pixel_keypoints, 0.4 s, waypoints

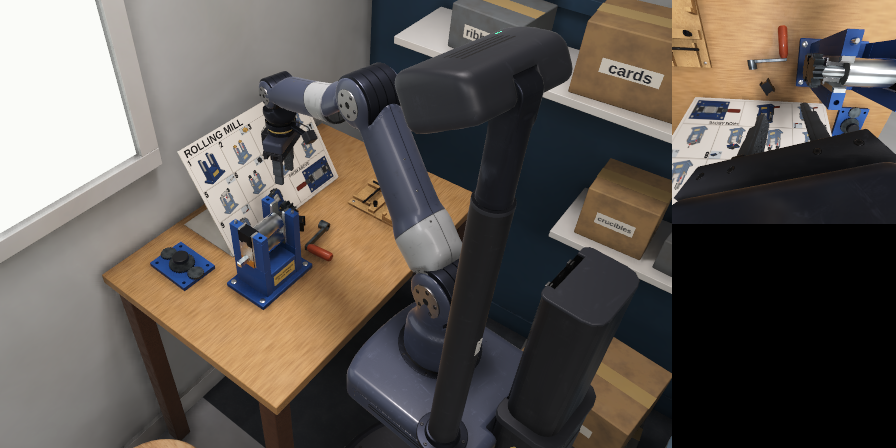R -124 -124 1520, 0 74 68, -34 64 -69, 48. Base. Camera 1171, 0 -73 -68

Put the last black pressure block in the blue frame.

R457420590461462585457487586 B500500500
